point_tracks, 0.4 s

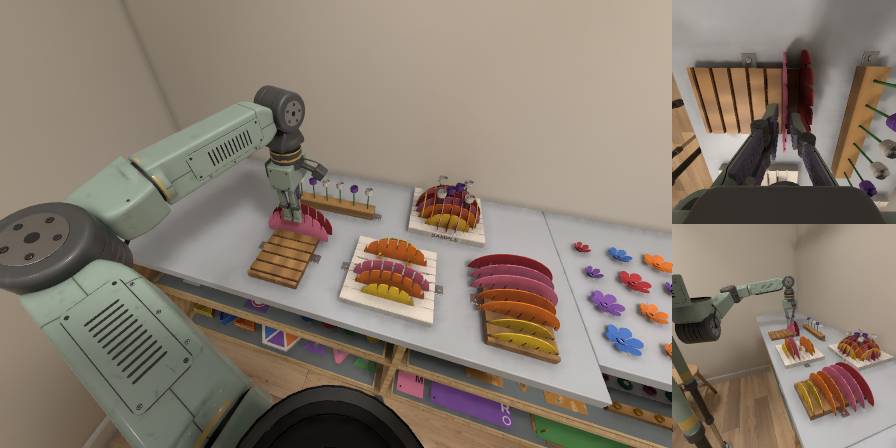R -101 -30 643, 0 72 69, 30 -66 69, 14. Base. Camera 514, 0 -72 -70
0: (287.5, 168.4, 0.560)
1: (290.9, 215.3, 0.632)
2: (296.6, 206.5, 0.655)
base: (0.000, 0.000, 0.000)

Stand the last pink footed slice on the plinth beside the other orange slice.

0: (287.6, 168.5, 0.560)
1: (292.2, 213.5, 0.636)
2: (295.5, 208.3, 0.650)
